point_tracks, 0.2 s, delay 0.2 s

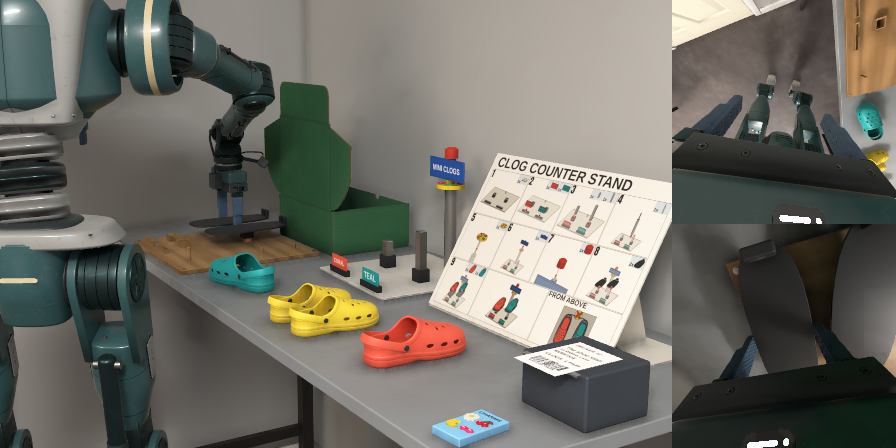R -252 -12 2223, 0 98 22, 49 19 -85, 77. L -568 -171 1872, 1 98 21, 100 -1 -1, 110. Base. Camera 1294, -1 -98 -21
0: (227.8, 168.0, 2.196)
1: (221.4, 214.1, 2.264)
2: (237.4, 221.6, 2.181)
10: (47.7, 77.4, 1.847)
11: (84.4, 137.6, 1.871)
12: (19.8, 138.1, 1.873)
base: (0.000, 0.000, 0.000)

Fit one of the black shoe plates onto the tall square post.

0: (224.1, 147.7, 2.148)
1: (218.5, 195.8, 2.212)
2: (233.1, 202.1, 2.137)
